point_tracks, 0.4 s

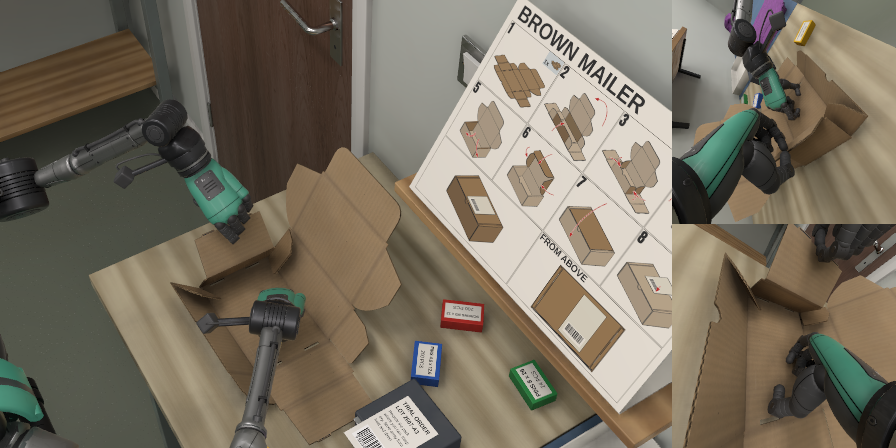R -104 187 1559, 2 65 76, -4 -76 65, 23, tips 18 19 106, 17 71 108, 6 44 74, -10 40 66, -22 39 60. L -176 12 1555, 21 47 86, -58 -65 49, 0, tips 17 -34 106, 20 -49 106, 7 -45 64, -10 -42 57, -22 -42 52. Base. Camera 2083, -1 -67 -74
0: (267.7, 292.3, 1.468)
1: (273.0, 345.7, 1.545)
2: (273.0, 324.0, 1.573)
3: (0.018, 0.019, 0.106)
4: (0.017, 0.071, 0.108)
5: (0.006, 0.044, 0.074)
6: (-0.010, 0.040, 0.066)
7: (-0.022, 0.039, 0.060)
10: (206.1, 194.4, 1.452)
11: (226.3, 226.1, 1.560)
12: (232.5, 233.9, 1.550)
13: (0.017, -0.034, 0.106)
14: (0.020, -0.049, 0.106)
15: (0.007, -0.045, 0.064)
16: (-0.010, -0.042, 0.057)
17: (-0.022, -0.042, 0.052)
base: (0.000, 0.000, 0.000)

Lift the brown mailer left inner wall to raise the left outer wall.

0: (268.8, 299.8, 1.479)
1: (273.4, 354.9, 1.553)
2: (273.5, 330.2, 1.586)
3: (0.020, 0.014, 0.106)
4: (0.016, 0.078, 0.111)
7: (-0.021, 0.039, 0.060)
10: (202.3, 184.4, 1.472)
11: (223.7, 221.4, 1.575)
12: (229.5, 228.7, 1.564)
13: (0.018, -0.038, 0.103)
14: (0.021, -0.041, 0.102)
16: (-0.010, -0.042, 0.056)
17: (-0.021, -0.042, 0.053)
